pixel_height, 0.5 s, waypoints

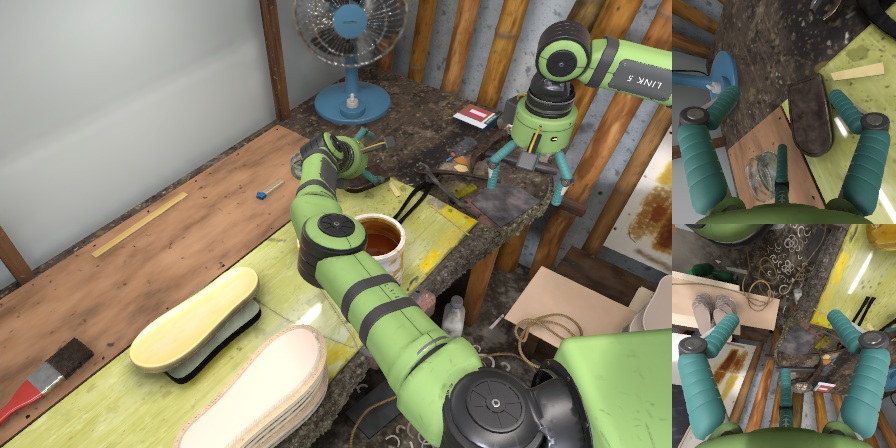R 286 554 648, 0 100 0, -100 0 -7, 102. L 32 703 922, 37 62 70, 62 39 -68, 102. Camera 754, -3 70 72, 100 5 0

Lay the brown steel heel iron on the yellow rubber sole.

L364169027500500500500
